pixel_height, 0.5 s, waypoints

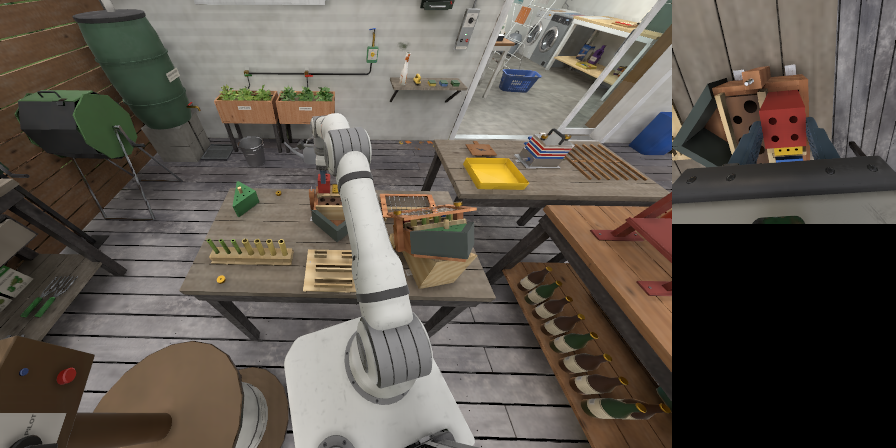R -54 615 794, 0 100 -1, 3 1 100, 51. Base. Head -17 50. Camera 789, 0 76 65, 100 0 0

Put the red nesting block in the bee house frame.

R323185119500500500490 B500500500
